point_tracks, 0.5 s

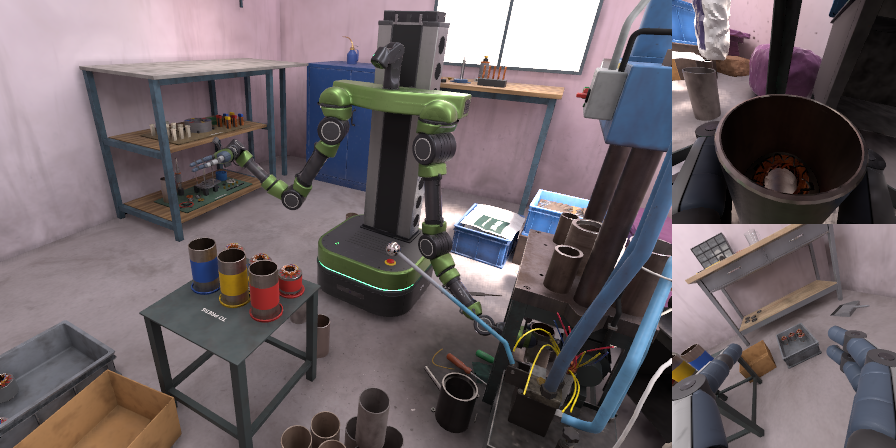R -549 -235 1566, -62 45 -64, -73 -3 69, 95, tips 0 -57 146, 12 56 147, -12 56 147. L 769 401 1381, 98 3 22, 19 38 -91, 29, tips 0 29 143, 12 -16 143, -12 -18 144. Base. Camera 1119, 4 -89 -45
0: (223.6, 155.0, 1.642)
1: (206.9, 164.0, 1.526)
2: (193.1, 166.1, 1.605)
3: (0.000, -0.057, 0.146)
4: (0.012, 0.056, 0.147)
5: (-0.012, 0.056, 0.147)
10: (520.2, 336.0, 1.355)
11: (554.3, 339.3, 1.359)
12: (544.8, 330.4, 1.403)
13: (0.000, 0.029, 0.143)
14: (0.012, -0.016, 0.143)
15: (-0.012, -0.018, 0.144)
base: (0.000, 0.000, 0.000)

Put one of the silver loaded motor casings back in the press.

0: (223.6, 155.1, 1.643)
1: (206.8, 164.1, 1.527)
2: (193.1, 166.3, 1.606)
10: (518.6, 345.7, 1.371)
11: (552.0, 351.8, 1.372)
12: (546.6, 344.8, 1.402)
13: (0.000, 0.000, 0.132)
14: (0.012, 0.001, 0.137)
15: (-0.012, 0.002, 0.137)
